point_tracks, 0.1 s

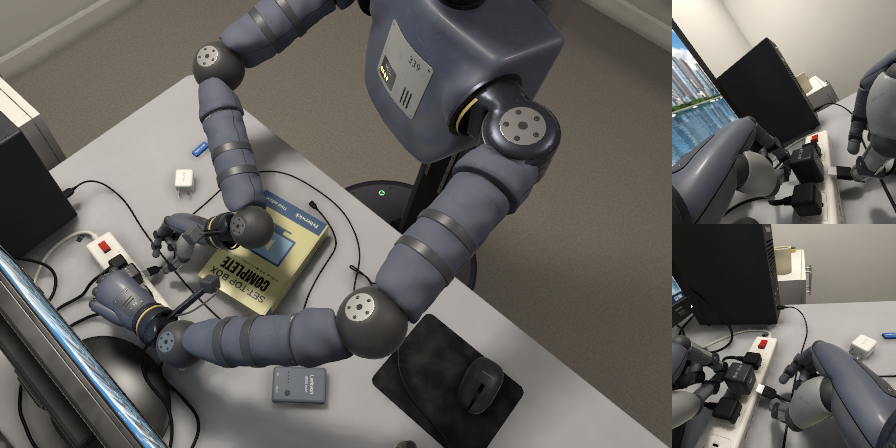R -323 66 1056, -58 69 44, -60 -72 34, 12, tips 15 27 124, 16 65 125, 6 43 73, -10 40 65, -21 39 59. L -387 109 1008, -46 3 89, 67 66 33, 0, tips 11 -44 121, 20 -51 125, 6 -43 68, -10 -42 61, -22 -41 55. Base. Camera 1028, 7 -47 -88
0: (191.5, 213.5, 1.004)
1: (165.8, 264.9, 1.051)
2: (157.2, 252.0, 1.062)
3: (0.015, 0.027, 0.124)
4: (0.016, 0.065, 0.125)
5: (0.006, 0.043, 0.073)
6: (-0.010, 0.040, 0.065)
7: (-0.021, 0.039, 0.059)
10: (126.4, 289.0, 0.901)
11: (121.6, 287.7, 1.011)
12: (112.7, 280.6, 1.004)
13: (0.011, -0.044, 0.121)
14: (0.020, -0.051, 0.125)
15: (0.006, -0.043, 0.068)
16: (-0.010, -0.042, 0.061)
17: (-0.022, -0.041, 0.055)
base: (0.000, 0.000, 0.000)

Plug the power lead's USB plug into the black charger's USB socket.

0: (190.8, 214.9, 1.007)
1: (164.3, 265.4, 1.053)
2: (156.8, 254.2, 1.063)
3: (0.015, 0.026, 0.124)
4: (0.016, 0.066, 0.125)
5: (0.006, 0.043, 0.074)
6: (-0.010, 0.040, 0.066)
7: (-0.021, 0.039, 0.060)
10: (126.7, 288.6, 0.902)
11: (122.0, 287.3, 1.012)
12: (113.0, 280.2, 1.005)
13: (0.013, -0.045, 0.121)
14: (0.020, -0.049, 0.125)
15: (0.006, -0.043, 0.069)
16: (-0.011, -0.042, 0.060)
17: (-0.021, -0.041, 0.055)
